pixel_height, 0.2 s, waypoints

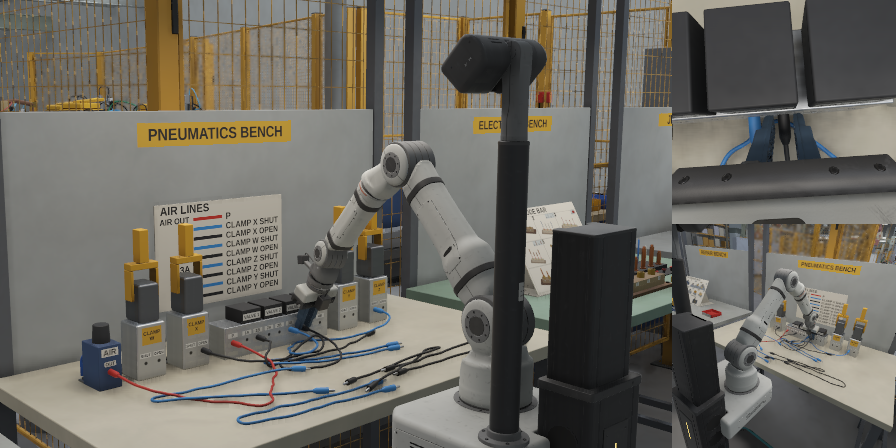R -82 579 2158, -32 88 34, 73 -1 68, 20. Base. Camera 633, 0 15 99, 100 0 0

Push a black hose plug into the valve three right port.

R303322053500500501501 B500500500
